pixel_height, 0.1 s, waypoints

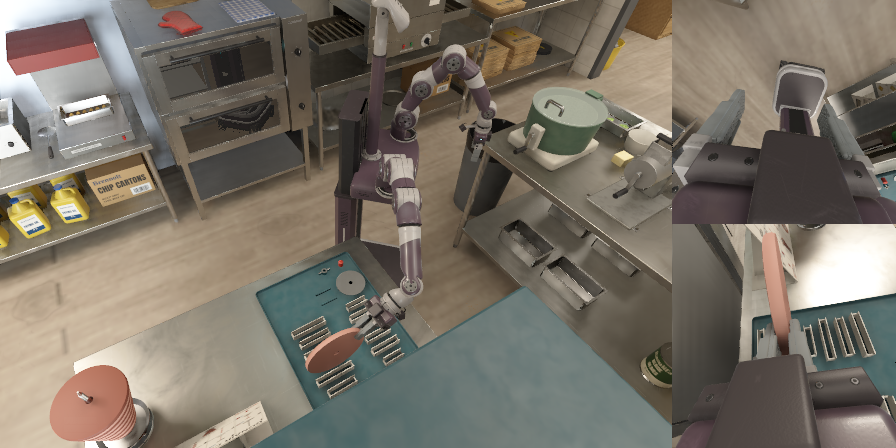R 62 1145 574, -75 51 -43, -50 0 87, 16. L 645 1169 1493, 0 100 0, -25 0 -97, 94. Base. Camera 1398, 0 75 67, 100 0 0

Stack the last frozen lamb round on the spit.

R356332253501500502484 L474151228500500500500 B486501504
